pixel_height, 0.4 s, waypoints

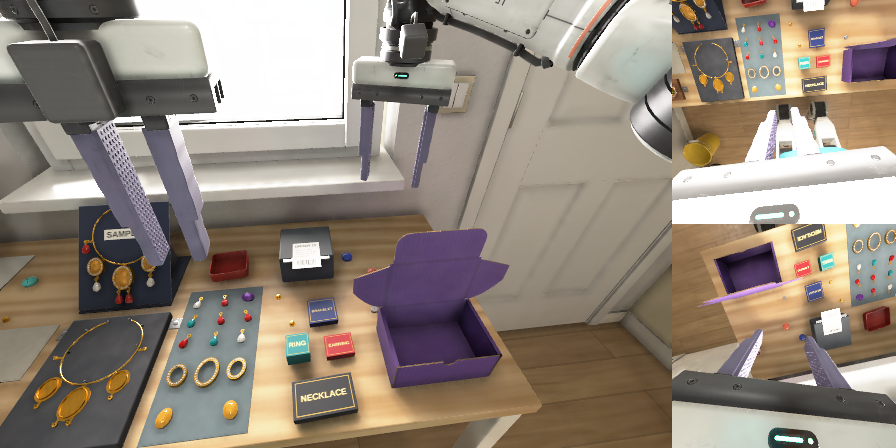R 89 222 434, 0 100 0, -96 0 28, 72. L -142 172 199, 0 100 0, 98 0 18, 25. Base. Camera 515, 0 60 80, 100 0 0

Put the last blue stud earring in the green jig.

R389174293500500500500 L176244344500500500500 B586493413
